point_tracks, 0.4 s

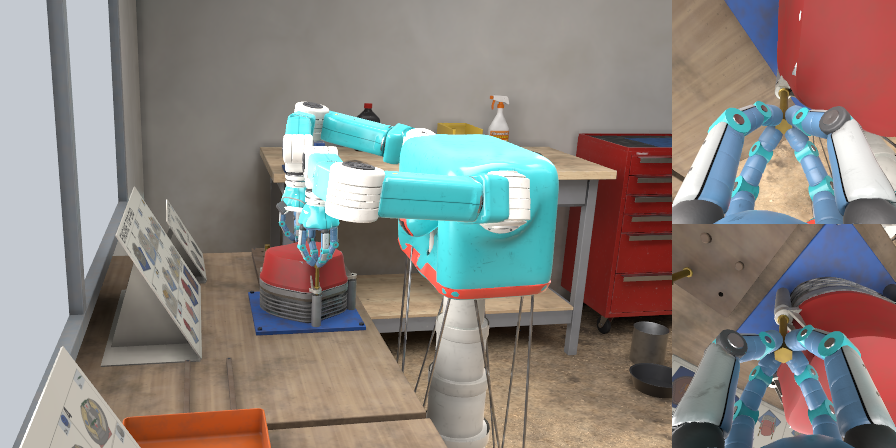R -93 29 1756, -2 96 26, 12 26 -96, 8, tips 0 -11 123, 11 0 123, 0 10 123, -11 0 123. L -40 78 1561, -3 96 26, -40 -25 88, 9, tips 0 11 123, 11 0 123, 0 -11 123, -11 0 123. Base. Camera 1469, 3 -96 -26
0: (297.1, 186.6, 1.725)
1: (296.5, 233.3, 1.770)
2: (297.3, 236.5, 1.743)
3: (0.000, -0.011, 0.123)
4: (0.011, 0.000, 0.123)
5: (0.000, 0.010, 0.123)
6: (-0.011, 0.000, 0.123)
10: (318.3, 205.0, 1.530)
11: (314.2, 257.0, 1.574)
12: (319.2, 261.0, 1.549)
13: (0.000, 0.011, 0.123)
14: (0.011, 0.000, 0.123)
15: (0.000, -0.011, 0.123)
16: (-0.011, 0.000, 0.123)
base: (0.000, 0.000, 0.000)

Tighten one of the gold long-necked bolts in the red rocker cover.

0: (297.0, 186.8, 1.724)
1: (299.5, 234.1, 1.764)
2: (294.1, 235.9, 1.749)
3: (0.000, 0.001, 0.115)
4: (-0.005, -0.002, 0.114)
5: (0.000, -0.008, 0.112)
6: (0.005, -0.002, 0.114)
10: (317.9, 204.7, 1.529)
11: (318.4, 257.5, 1.570)
12: (314.4, 259.9, 1.552)
13: (0.000, -0.001, 0.117)
14: (-0.006, 0.000, 0.113)
15: (0.000, 0.008, 0.112)
16: (0.006, 0.000, 0.113)
